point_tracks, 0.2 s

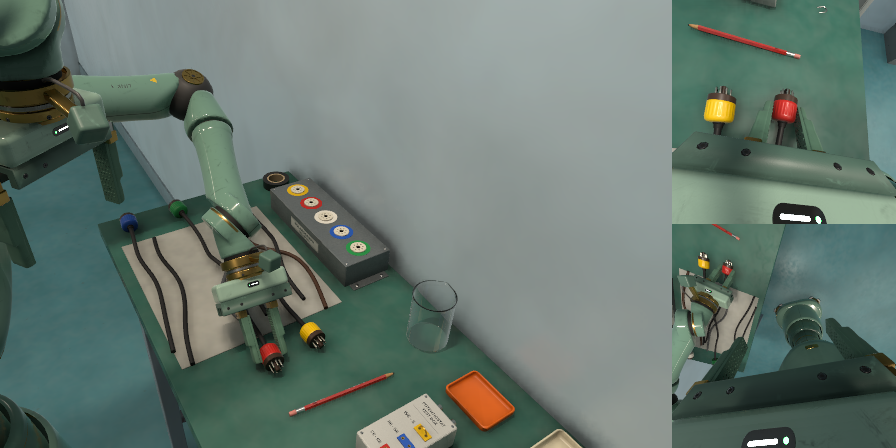R -270 -4 549, -4 81 59, -40 52 -75, 110. L -104 197 836, 29 96 -5, -88 24 -40, 30. Camera 1525, 3 -81 -58
0: (35.8, 108.8, 0.478)
1: (115.2, 188.5, 0.597)
2: (15.9, 255.4, 0.500)
10: (246.4, 275.5, 0.842)
11: (252.6, 355.5, 0.826)
12: (283.0, 344.5, 0.846)

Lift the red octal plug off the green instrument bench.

0: (35.7, 108.9, 0.478)
1: (115.1, 188.6, 0.597)
2: (15.9, 255.5, 0.500)
10: (250.2, 279.5, 0.824)
11: (266.2, 357.9, 0.814)
12: (278.5, 353.4, 0.822)
